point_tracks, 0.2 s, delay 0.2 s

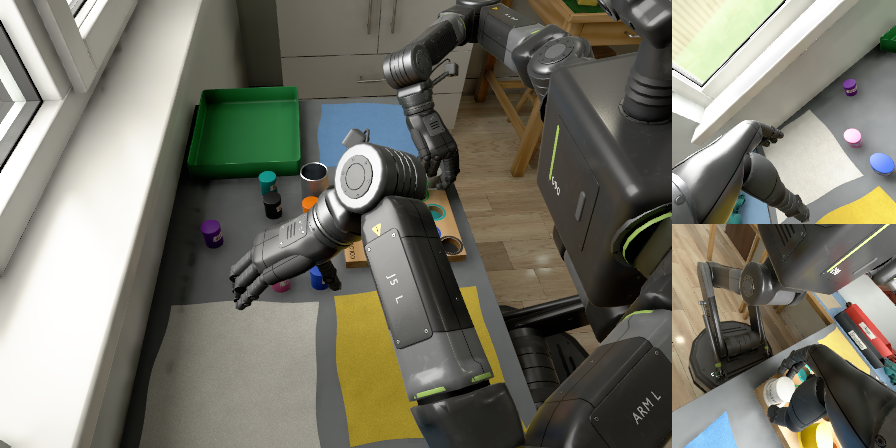R 201 -103 965, 0 67 74, 54 62 -57, 46, tips 15 16 124, 24 77 126, 6 77 125, -10 41 61, -21 39 57. L -61 79 618, 0 68 74, 100 -1 1, 96, tips 15 12 123, 21 -106 124, 4 -106 125, -13 -107 122, -28 -104 102. Base. Camera 687, 0 -67 -74
0: (442.7, 125.0, 0.876)
1: (422.3, 164.4, 0.983)
2: (443.3, 182.5, 0.946)
3: (0.015, 0.016, 0.124)
4: (0.024, 0.077, 0.126)
5: (0.006, 0.077, 0.125)
6: (-0.010, 0.041, 0.061)
7: (-0.021, 0.039, 0.057)
10: (281.6, 221.3, 0.530)
11: (333.0, 282.3, 0.619)
12: (245.2, 283.4, 0.618)
13: (0.015, 0.012, 0.123)
14: (0.021, -0.106, 0.124)
15: (0.004, -0.106, 0.125)
16: (-0.013, -0.107, 0.122)
17: (-0.028, -0.104, 0.102)
base: (0.000, 0.000, 0.000)

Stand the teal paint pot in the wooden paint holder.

0: (445.1, 113.1, 0.856)
1: (424.0, 154.6, 0.964)
2: (445.5, 172.6, 0.926)
4: (0.023, 0.077, 0.126)
6: (-0.010, 0.039, 0.064)
7: (-0.021, 0.039, 0.059)
10: (281.6, 221.4, 0.530)
11: (333.0, 282.4, 0.619)
12: (245.2, 283.4, 0.618)
